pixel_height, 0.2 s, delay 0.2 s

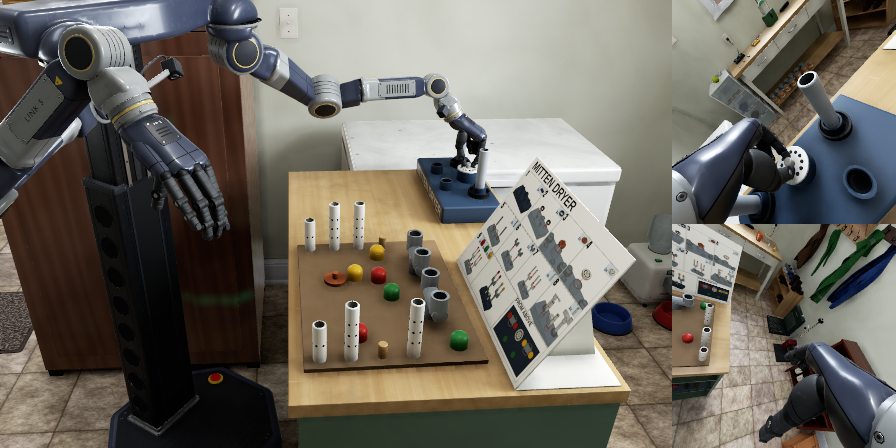R -200 386 733, 0 100 0, 86 0 -52, 96, tips 15 -12 123, 21 106 124, 4 106 125, -13 107 122, -28 104 102. L 378 655 1562, 0 100 -1, -98 0 18, 0, tips 15 -35 124, 17 -58 125, 7 -44 72, -10 -40 63, -21 -39 57. Base. Camera 756, 0 48 88, 100 -1 0

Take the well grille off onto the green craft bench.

R187212371500500500500 L468159109t502483494i502517494m500500495r500500496l500499497 B500500500
